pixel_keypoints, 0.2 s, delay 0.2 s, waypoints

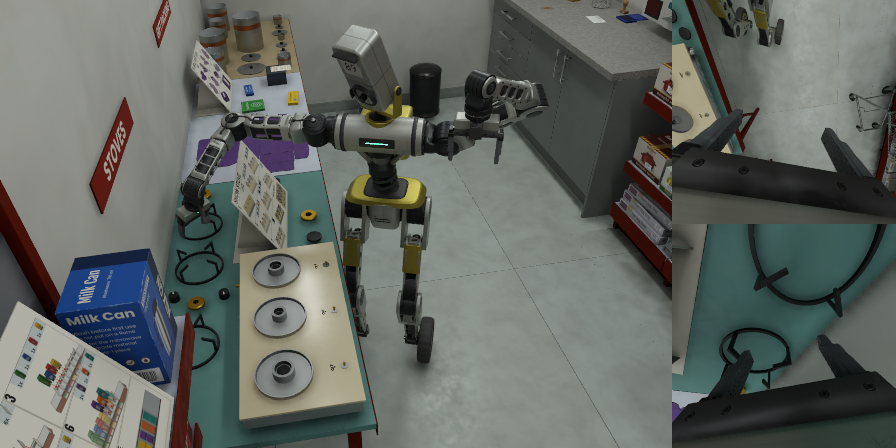R -510 11 1980, -20 62 76, -64 50 -58, 90. L 372 -182 1500, 6 79 61, 97 10 -23, 110. Base. Camera 1285, -6 -79 -61

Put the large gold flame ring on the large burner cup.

R358449538375470534347486547 L639339500 B499500500
